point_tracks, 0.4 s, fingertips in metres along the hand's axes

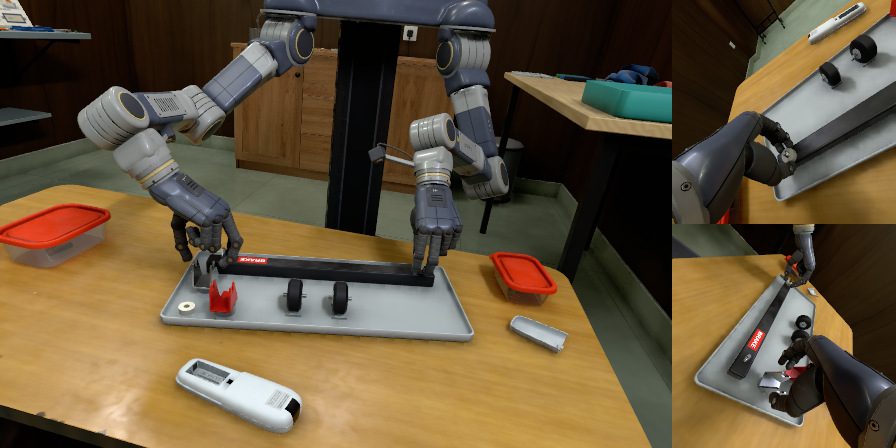R -206 50 692, -8 92 39, 100 9 -2, 44, tips 15 17 124, 24 76 125, 6 77 125, -10 40 66, -21 39 60. L 148 70 771, -8 92 39, -2 -39 92, 17, tips 15 -29 125, 25 -61 125, 6 -62 125, -10 -42 56, -22 -42 51. Base. Camera 901, 8 -91 -40
0: (201.8, 182.4, 0.645)
1: (185.0, 252.7, 0.692)
2: (225.1, 256.4, 0.691)
3 thumb: (0.015, 0.017, 0.124)
4 index: (0.024, 0.076, 0.125)
5 middle: (0.006, 0.077, 0.125)
6 ring: (-0.010, 0.040, 0.066)
7 little: (-0.021, 0.039, 0.060)
10: (429.7, 198.8, 0.725)
11: (416.6, 257.7, 0.789)
12: (420.9, 267.8, 0.754)
13 thumb: (0.015, -0.029, 0.125)
14 index: (0.025, -0.061, 0.125)
15 middle: (0.006, -0.062, 0.125)
16 ring: (-0.010, -0.042, 0.056)
17 little: (-0.022, -0.042, 0.051)
base: (0.000, 0.000, 0.000)

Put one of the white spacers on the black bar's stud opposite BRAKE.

0: (202.2, 201.9, 0.657)
1: (188.3, 269.9, 0.704)
2: (222.2, 273.0, 0.704)
3 thumb: (0.015, 0.025, 0.124)
4 index: (0.024, 0.069, 0.125)
5 middle: (0.006, 0.069, 0.125)
10: (430.0, 197.7, 0.724)
11: (416.1, 254.7, 0.795)
12: (422.0, 268.9, 0.746)
13 thumb: (0.015, -0.022, 0.125)
14 index: (0.024, -0.071, 0.125)
15 middle: (0.006, -0.071, 0.125)
16 ring: (-0.010, -0.042, 0.060)
17 little: (-0.021, -0.041, 0.053)
